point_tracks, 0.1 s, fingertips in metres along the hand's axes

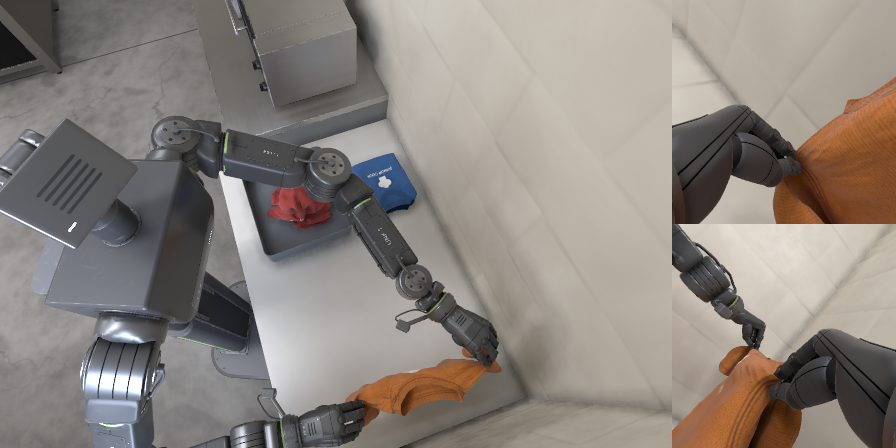R 40 350 708, 76 9 65, 61 -45 -65, 0, tips 13 32 105, 18 45 106, 3 44 107, -11 40 103, -23 40 92. L 292 266 733, 57 72 39, -45 -12 88, 0, tips 15 -31 104, 19 -44 106, 3 -42 106, -10 -38 103, -23 -40 92. Base. Camera 1208, -5 -40 -92
0: (304.8, 422.7, 0.631)
1: (352.4, 407.2, 0.715)
2: (359.2, 405.8, 0.702)
3 thumb: (0.013, 0.032, 0.105)
4 index: (0.018, 0.045, 0.106)
5 middle: (0.003, 0.044, 0.107)
6 ring: (-0.011, 0.040, 0.103)
7 little: (-0.023, 0.040, 0.092)
10: (456.1, 320.1, 0.686)
11: (479.1, 355.5, 0.742)
12: (487.2, 360.0, 0.725)
13 thumb: (0.015, -0.031, 0.104)
14 index: (0.019, -0.044, 0.106)
15 middle: (0.003, -0.042, 0.106)
16 ring: (-0.010, -0.038, 0.103)
17 little: (-0.023, -0.040, 0.092)
base: (0.000, 0.000, 0.000)

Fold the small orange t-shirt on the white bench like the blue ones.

0: (306.6, 421.0, 0.655)
1: (352.4, 406.1, 0.739)
2: (359.0, 404.8, 0.726)
3 thumb: (0.021, 0.079, 0.068)
4 index: (0.014, 0.013, 0.087)
5 middle: (0.005, 0.027, 0.096)
6 ring: (-0.010, 0.039, 0.102)
7 little: (-0.023, 0.041, 0.092)
10: (453.2, 322.5, 0.711)
11: (475.7, 356.6, 0.767)
12: (483.5, 361.0, 0.749)
13 thumb: (0.021, -0.077, 0.069)
14 index: (0.013, -0.013, 0.086)
15 middle: (0.005, -0.027, 0.096)
